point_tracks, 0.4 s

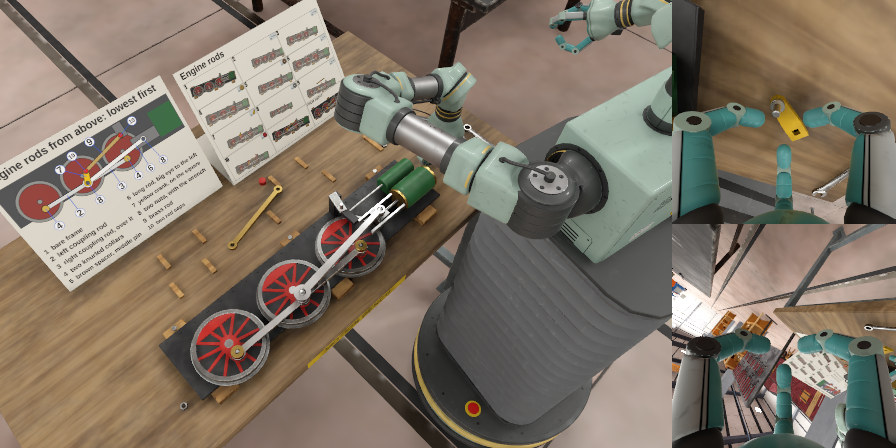R 549 -489 1332, -69 -6 72, -43 84 -34, 34, tips 0 -25 133, 22 13 133, -21 12 133. L 261 -170 1359, 1 58 82, -16 -80 57, 47, tips 0 31 132, 27 -16 133, -27 -16 132. Base. Camera 1071, 0 -54 -84
0: (604.5, 17.1, 1.245)
1: (557.0, 20.3, 1.341)
2: (550.8, 35.5, 1.323)
3: (0.000, -0.025, 0.133)
4: (0.022, 0.013, 0.133)
5: (-0.021, 0.012, 0.133)
10: (444.6, 122.1, 1.261)
11: (433.6, 147.1, 1.378)
12: (440.8, 166.2, 1.340)
13: (0.000, 0.031, 0.132)
14: (0.027, -0.016, 0.133)
15: (-0.027, -0.016, 0.132)
base: (0.000, 0.000, 0.000)

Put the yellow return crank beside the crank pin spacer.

0: (604.3, 17.1, 1.246)
1: (556.9, 20.2, 1.341)
2: (550.7, 35.5, 1.323)
3: (0.000, -0.024, 0.133)
4: (0.021, 0.013, 0.133)
5: (-0.021, 0.013, 0.133)
10: (443.1, 127.2, 1.275)
11: (432.4, 151.3, 1.392)
12: (439.4, 170.4, 1.354)
14: (0.027, -0.016, 0.132)
15: (-0.028, -0.016, 0.132)
